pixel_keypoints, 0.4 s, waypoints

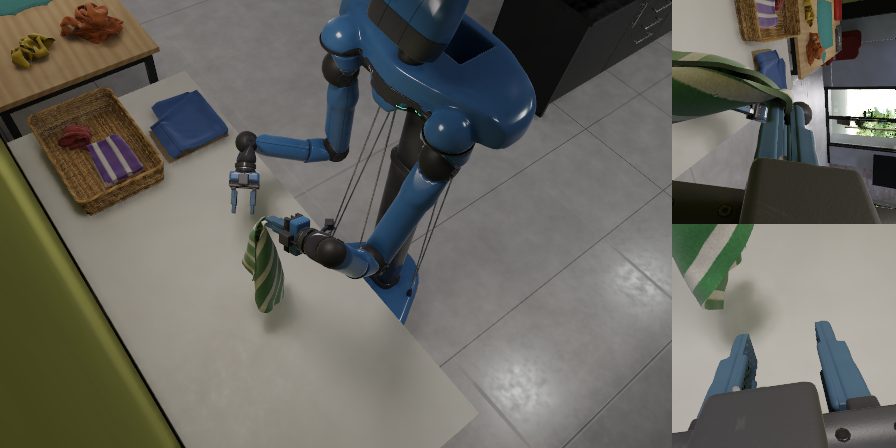R -303 -45 1828, -5 100 -7, -100 -5 -6, 48. L -171 -6 1508, -72 -34 60, 6 -90 -44, 3. Base. Camera 2554, 8 -55 -83

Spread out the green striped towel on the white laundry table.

R409424500 L466519500436492501436499499 B500500500
